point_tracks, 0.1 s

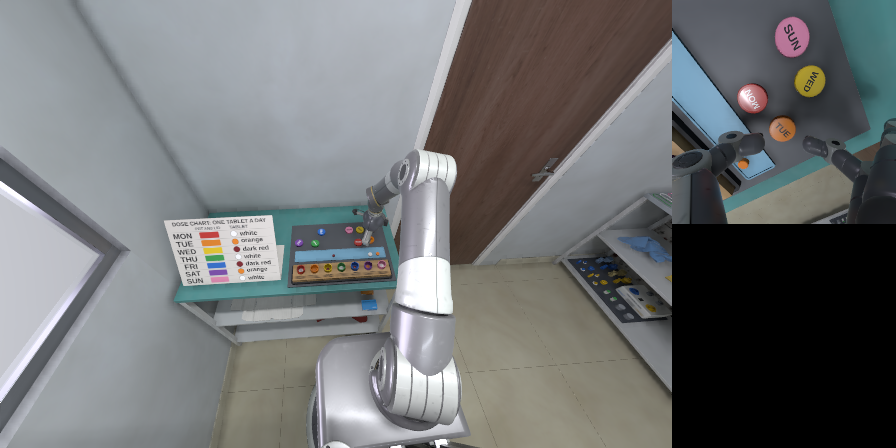R 172 59 1103, 3 62 79, 48 -70 53, 45, tips 0 -35 158, 30 125 157, 0 33 160, -30 125 157. Base. Camera 921, 0 -65 -76
0: (372.5, 219.6, 1.009)
1: (367.3, 239.8, 1.086)
2: (372.5, 230.2, 1.120)
3: (0.000, -0.035, 0.158)
4: (0.030, 0.125, 0.157)
5: (0.000, 0.033, 0.160)
6: (-0.030, 0.125, 0.157)
base: (0.000, 0.000, 0.000)

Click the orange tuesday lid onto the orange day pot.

0: (372.1, 221.1, 1.017)
1: (367.0, 241.0, 1.095)
2: (372.1, 231.5, 1.129)
3: (0.000, -0.034, 0.158)
5: (0.000, 0.031, 0.160)
6: (-0.030, 0.124, 0.157)
